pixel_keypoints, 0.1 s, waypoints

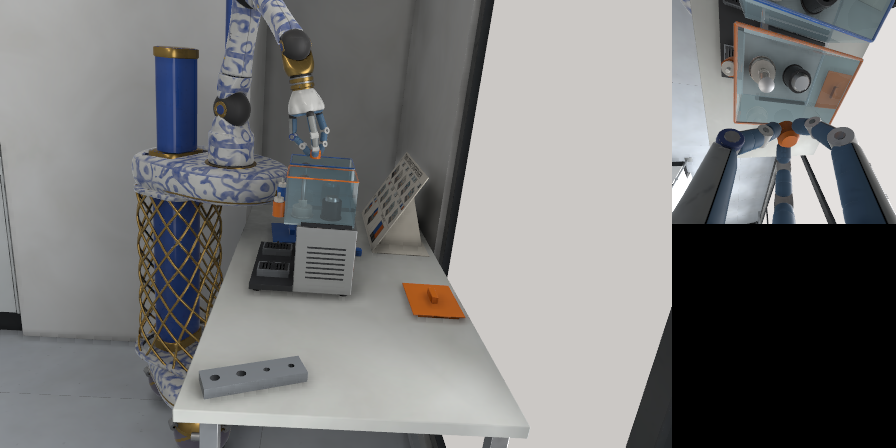R -57 -184 1307, 16 95 25, 95 -7 -31, 19, tips 0 -12 146, 17 9 147, -18 10 147. Base. Camera 1349, 9 -94 -32

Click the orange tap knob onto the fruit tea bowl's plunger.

R433323501437396504447394512t500509496i484493492m517494492 B500500500
